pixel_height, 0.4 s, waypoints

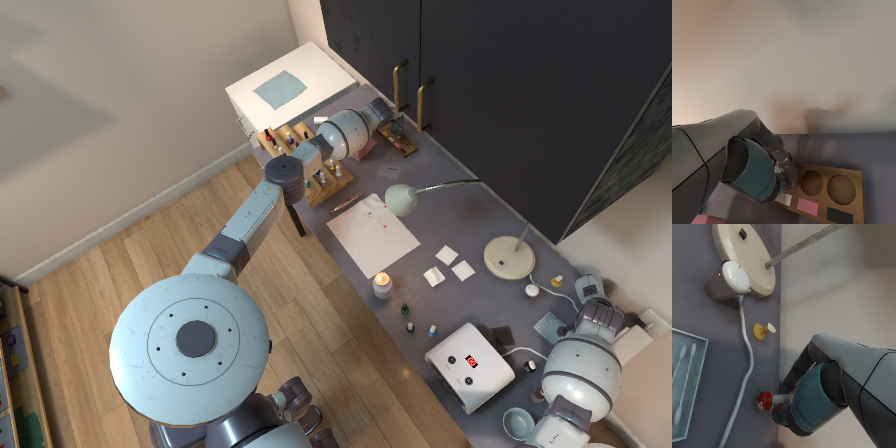R 581 1293 439, 55 83 0, -1 1 100, 2, tips 22 41 153, 24 73 155, 9 56 78. L 41 1297 1183, 0 100 0, -32 0 -95, 0, tips 20 -53 152, 34 -64 154, 8 -69 153. Base. Camera 1339, -13 85 51, 99 16 0

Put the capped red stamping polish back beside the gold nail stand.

R598300046500500500505t500497500i500504499m500499501 L395132042500500500508t501509501i499490501m501498502 B500500500
